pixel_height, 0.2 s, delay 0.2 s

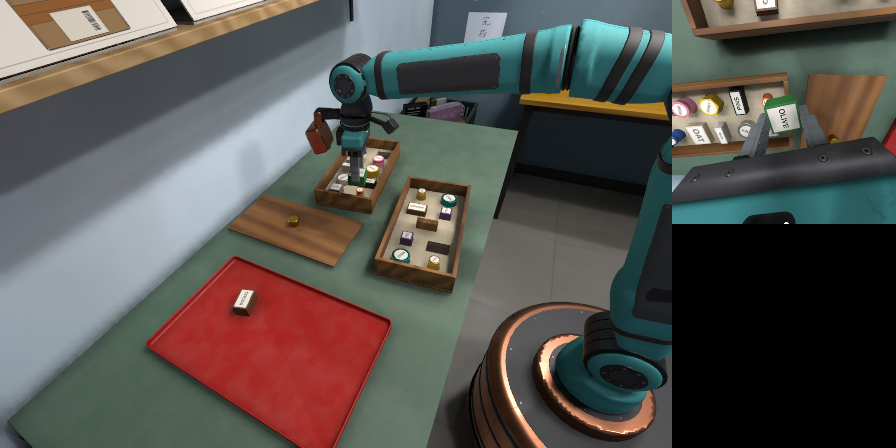R 21 457 712, 0 100 -1, -24 -1 -97, 41. Base. Camera 584, -5 66 75, 100 7 0

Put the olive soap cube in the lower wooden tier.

R368149127501509500490
